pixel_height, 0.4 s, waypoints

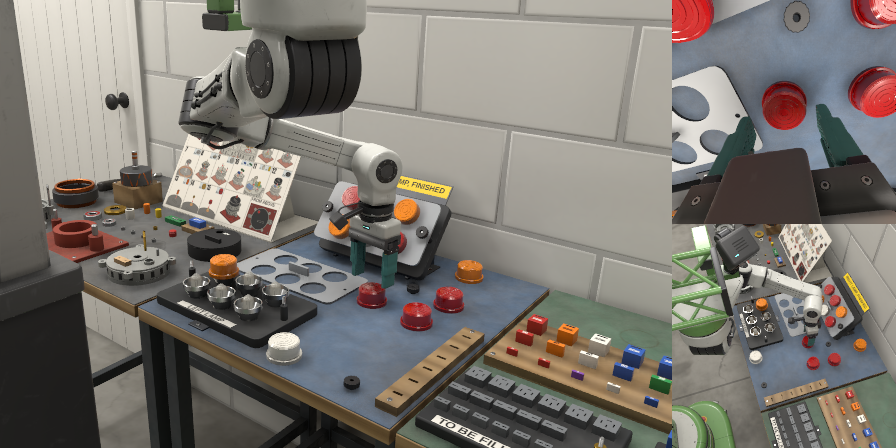R 84 552 1211, 0 100 0, 70 0 -71, 70. Base. Camera 613, 1 35 94, 100 -2 0

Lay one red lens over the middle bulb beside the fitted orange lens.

R371289027500500500500 B500500500
